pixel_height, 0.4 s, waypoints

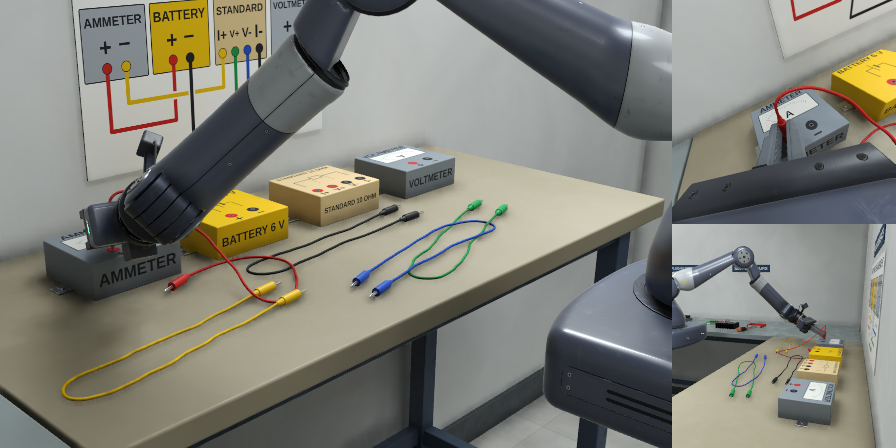R -279 394 1095, -46 42 78, 86 0 51, 10. Camera 472, 0 33 94, 100 -1 0

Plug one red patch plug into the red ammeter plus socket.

R114243061500500500490
